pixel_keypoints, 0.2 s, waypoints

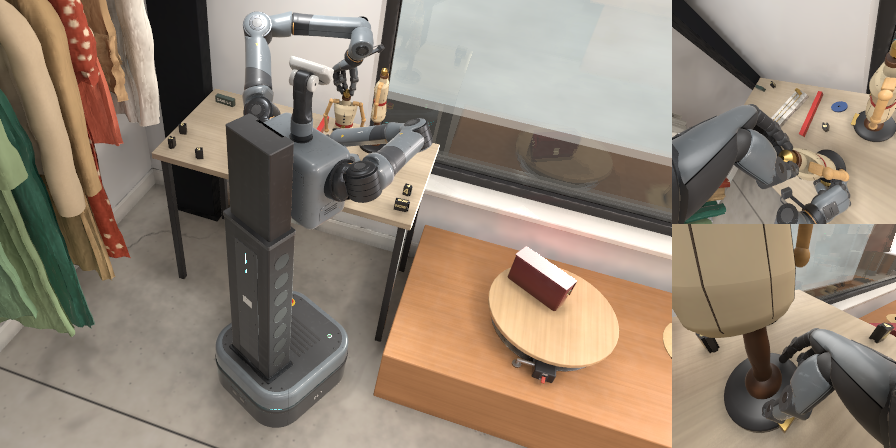R 32 -222 2297, -31 26 92, 92 -15 36, 42, tips 19 5 124, 27 83 124, 6 44 74, -13 41 66. L 39 -479 2100, 6 83 56, 66 39 -64, 17, tips 18 -25 124, 25 -58 125, 6 -60 125, -14 -43 56. Base. Camera 1428, 8 -73 -68

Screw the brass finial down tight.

R517400503501417503513416501t498502500i500502500m500500499r500500499 L508250502511301503507298499t498468488i499515494m500514493r500500500 B500500500
